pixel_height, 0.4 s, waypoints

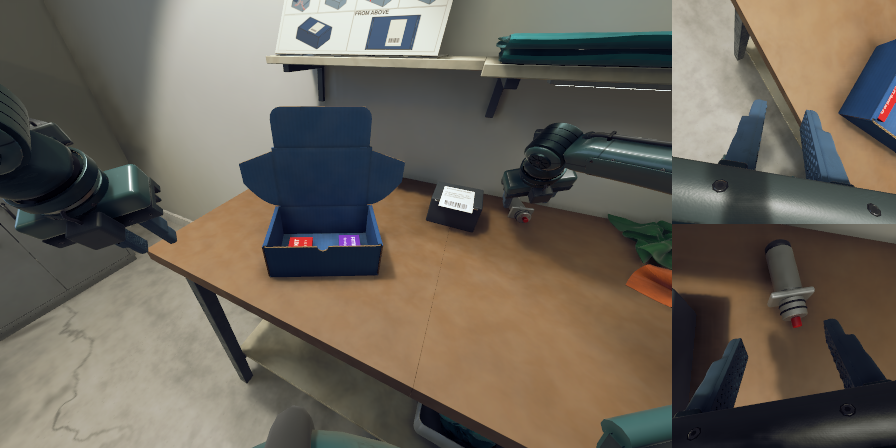R 459 301 508, 42 78 47, 90 -34 -25, 66. L -268 230 275, -1 89 45, 92 -17 35, 30. Base. Head -9 36. Camera 392, 0 59 81, 100 0 0

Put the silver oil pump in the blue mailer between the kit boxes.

R523192064488499521500 L153239161 B500500500
